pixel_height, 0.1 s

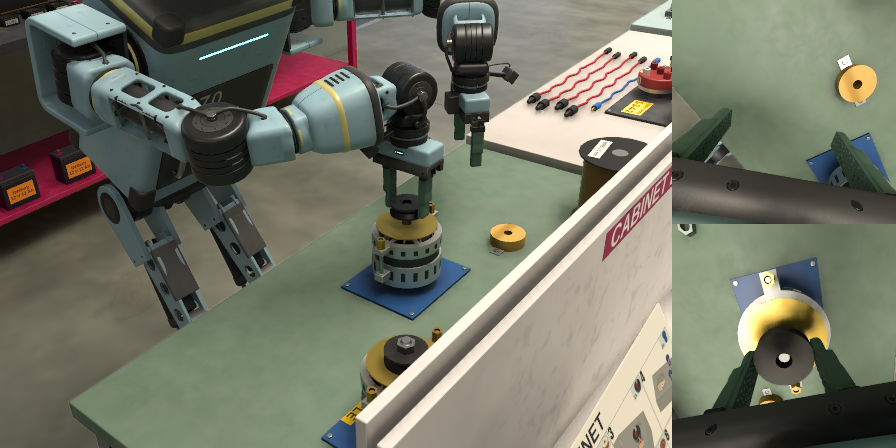R 91 628 1108, -1 100 -1, -76 0 64, 57. L 228 631 1333, 0 100 1, 11 1 -99, 110. Base. Camera 784, -2 51 86, 100 5 0

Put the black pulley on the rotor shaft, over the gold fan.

R405205153500500500490 L467146153 B500500500
